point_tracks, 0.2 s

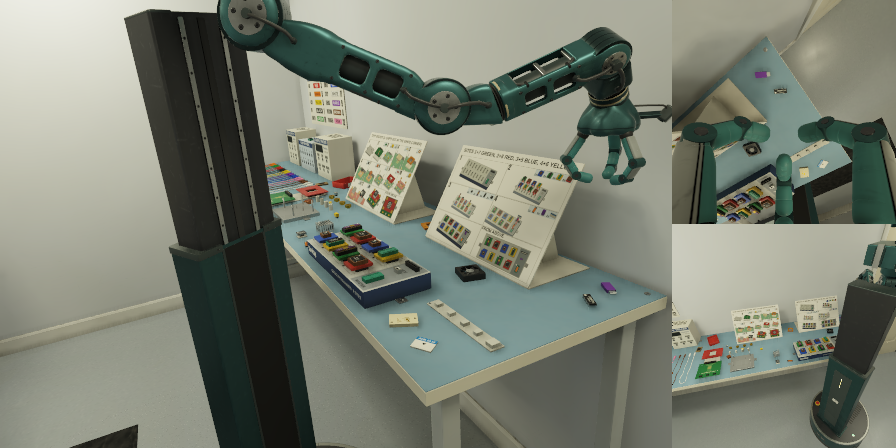R 503 -78 828, 11 94 32, -70 30 -65, 35, tips 0 -26 137, 23 13 136, -22 13 136. Base. Camera 509, -11 -94 -32
0: (607.7, 116.6, 0.790)
1: (606.3, 178.0, 0.846)
2: (597.4, 185.0, 0.810)
3: (0.000, -0.026, 0.137)
4: (0.023, 0.013, 0.136)
5: (-0.022, 0.013, 0.136)
base: (0.000, 0.000, 0.000)

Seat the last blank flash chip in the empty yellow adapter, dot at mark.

0: (606.9, 126.8, 0.795)
1: (605.5, 187.1, 0.852)
2: (596.6, 194.5, 0.816)
4: (0.023, 0.014, 0.137)
5: (-0.023, 0.013, 0.136)
